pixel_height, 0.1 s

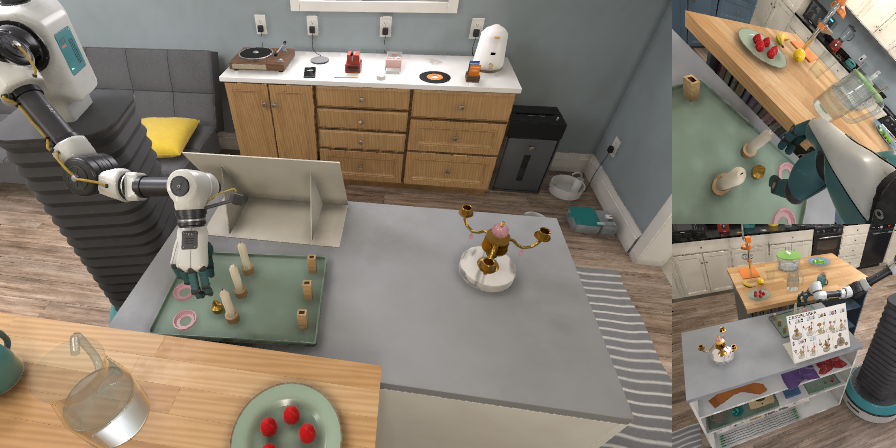R -312 686 558, 0 100 -3, 6 -3 -100, 40, tips 15 20 124, 23 75 125, 6 76 125, -10 40 66, -21 39 60. Base. Camera 798, -2 68 74, 100 3 0

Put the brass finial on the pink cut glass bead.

R210291078503500499502t500499500i500501500m500500500r500500500l500500500 B500500500
